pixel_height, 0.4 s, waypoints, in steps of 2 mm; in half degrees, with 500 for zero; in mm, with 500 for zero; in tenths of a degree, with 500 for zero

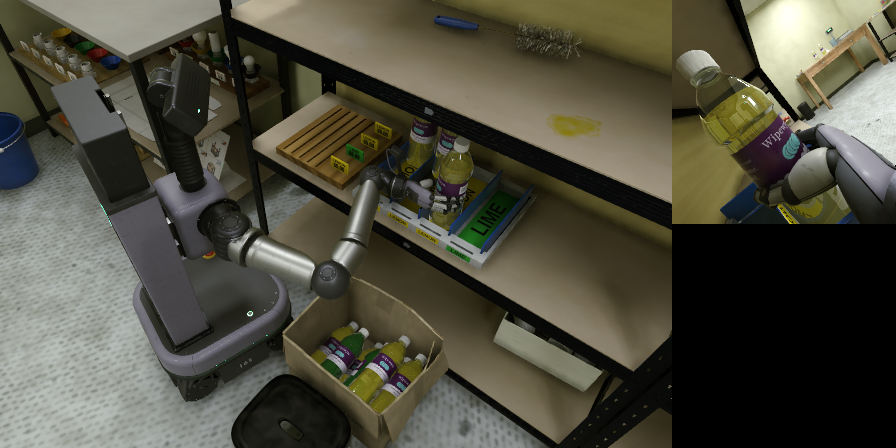R 286 809 855, 97 0 24, 24 0 -97, 59, tips 13 6 105, 17 79 107, 3 77 105, -11 78 102. Base. Camera 1521, 0 74 67, 100 0 0

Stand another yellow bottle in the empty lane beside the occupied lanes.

R456180365500491503483t501528496i499484501m500492499r500496500 B500500500
